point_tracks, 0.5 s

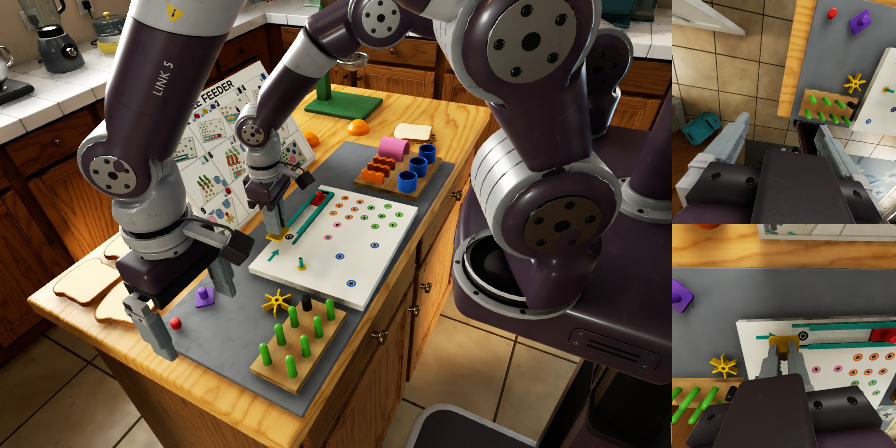R -122 1 885, 7 77 63, 30 -62 72, 14. L -169 111 522, 6 77 63, 48 -58 66, 94. Base. Camera 640, -6 -77 -63
0: (265.7, 174.5, 0.809)
1: (272.2, 229.0, 0.872)
2: (278.9, 218.6, 0.897)
10: (164.4, 240.3, 0.446)
11: (225.7, 283.0, 0.559)
12: (159.8, 350.8, 0.484)
base: (0.000, 0.000, 0.000)

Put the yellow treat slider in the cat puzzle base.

0: (264.8, 181.7, 0.811)
1: (272.4, 233.5, 0.879)
2: (276.4, 227.3, 0.894)
10: (164.7, 239.9, 0.446)
11: (226.0, 282.6, 0.560)
12: (160.2, 350.3, 0.484)
